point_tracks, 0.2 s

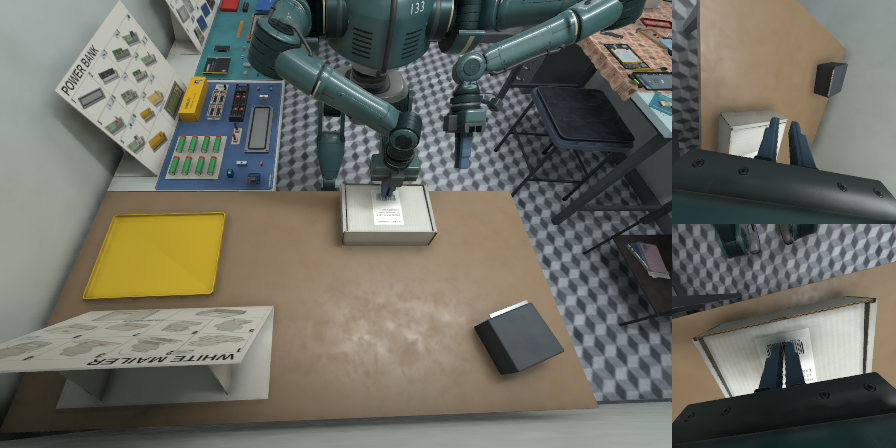R 135 -86 798, -4 51 86, 100 0 5, 6. L 308 -149 734, 5 95 29, 4 29 -96, 15. Base. Camera 726, 4 -51 -86
0: (395.5, 159.9, 0.695)
1: (380.9, 190.9, 0.797)
2: (390.4, 191.0, 0.798)
10: (464.3, 110.4, 0.699)
11: (463.8, 163.1, 0.717)
12: (457.5, 161.7, 0.751)
base: (0.000, 0.000, 0.000)

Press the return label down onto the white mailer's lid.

0: (395.8, 148.8, 0.662)
1: (373.9, 182.7, 0.764)
2: (397.6, 182.8, 0.767)
10: (478.5, 110.2, 0.682)
11: (478.3, 165.6, 0.692)
12: (464.6, 160.7, 0.758)
